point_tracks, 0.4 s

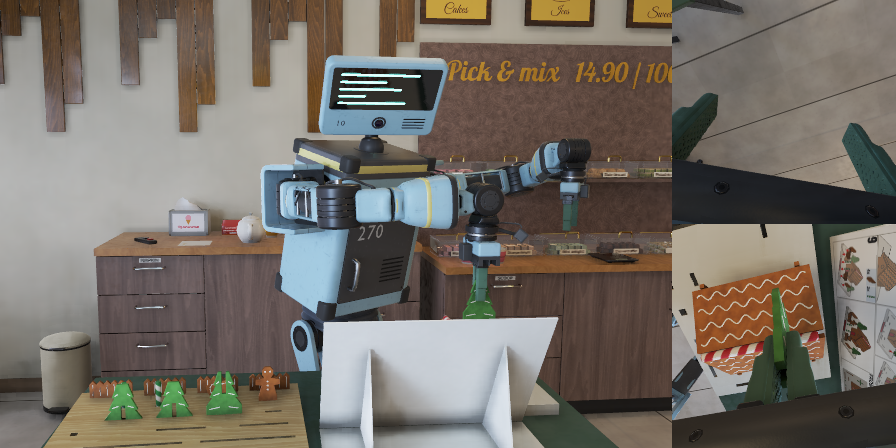R 312 154 1370, -1 99 12, 10 12 -99, 7. L 668 0 1795, -1 99 12, 48 -10 87, 110. Base. Camera 1367, 0 -99 -12
0: (480.4, 239.0, 1.356)
1: (476.3, 292.2, 1.383)
2: (480.4, 295.0, 1.357)
10: (571.4, 181.0, 1.780)
11: (572.5, 220.9, 1.851)
12: (565.6, 225.5, 1.738)
base: (0.000, 0.000, 0.000)

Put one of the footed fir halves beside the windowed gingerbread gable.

0: (511.4, 267.2, 1.379)
1: (507.4, 319.0, 1.406)
2: (511.9, 322.3, 1.380)
10: (571.4, 181.1, 1.780)
11: (572.5, 221.0, 1.851)
12: (565.6, 225.6, 1.738)
